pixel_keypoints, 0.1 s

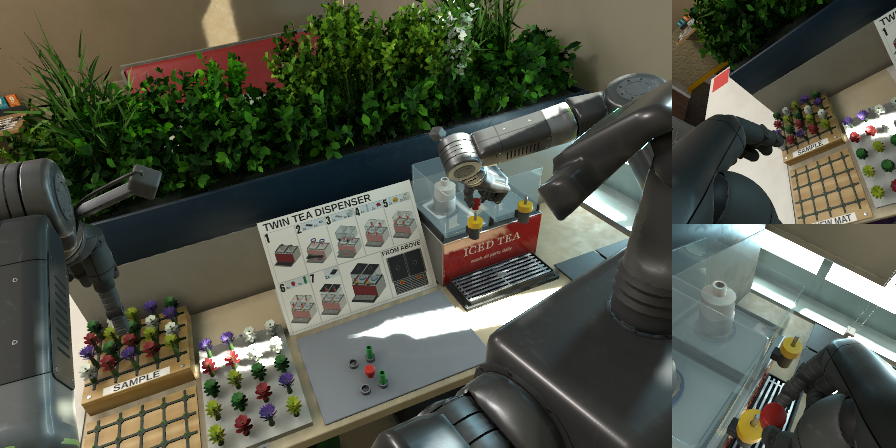R 331 -54 1046, 3 62 79, 91 -34 23, 8, tips 16 30 124, 16 62 125, 7 45 63, -10 43 56, -22 42 51. L -280 92 563, 13 81 56, 51 44 -74, 96, tips 15 12 123, 21 -106 124, 4 -106 125, -13 -107 122, -28 -104 102. Base. Camera 1670, -13 -82 -56

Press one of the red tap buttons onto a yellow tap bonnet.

R651407515637464516643460513t502518494i502483494m500500500r500500500l500500500 L234490500285648500273571500 B500500500
